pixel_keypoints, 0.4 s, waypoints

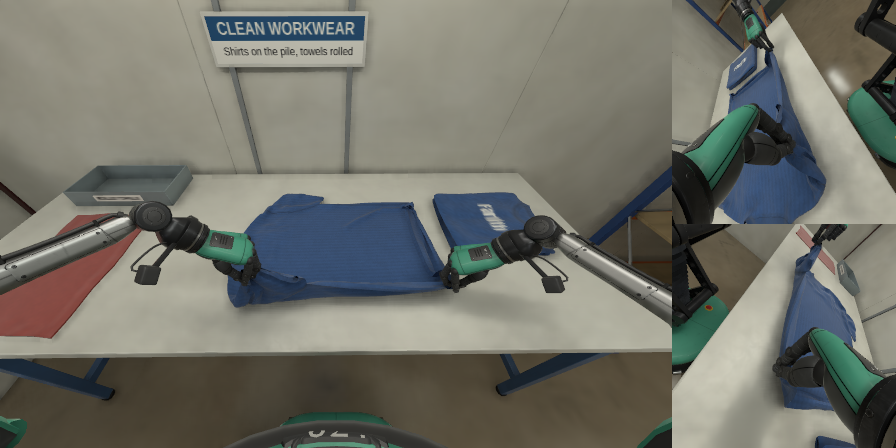R 299 155 594, 1 70 71, -99 -8 8, 0, tips 14 44 125, 23 45 124, 6 55 126, -10 43 56, -22 42 51. L -204 123 535, 0 70 71, -99 11 -11, 0, tips 15 -42 125, 23 -45 124, 7 -50 126, -10 -43 56, -22 -41 51. Base. Head 0 43. Camera 1409, 0 -71 -70

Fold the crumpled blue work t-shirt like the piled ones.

R636547507620590506612589506t508542472i493483490m498476485r500500500l500500500 L393527509406580507415578507t506457472i492518490m496523485r500500500l500500500 B553501504 E499500
